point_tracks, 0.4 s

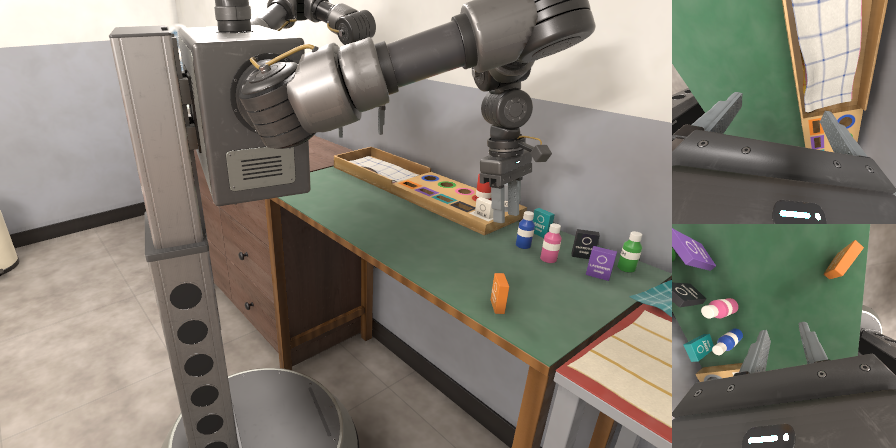R 344 -23 961, 12 94 33, -77 30 -57, 42. L 73 -272 1403, 2 90 44, 98 -10 16, 110. Base. Camera 547, -2 -90 -44
0: (505.3, 153.3, 0.921)
1: (513.8, 207.5, 0.978)
2: (496.6, 216.2, 0.943)
10: (359.7, 89.1, 1.350)
11: (380.9, 129.0, 1.414)
12: (338.0, 132.2, 1.393)
base: (0.000, 0.000, 0.000)

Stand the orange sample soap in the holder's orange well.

0: (511.7, 162.9, 0.883)
1: (519.3, 219.9, 0.938)
2: (495.1, 226.5, 0.914)
10: (359.6, 89.1, 1.350)
11: (380.9, 129.0, 1.414)
12: (338.0, 132.2, 1.393)
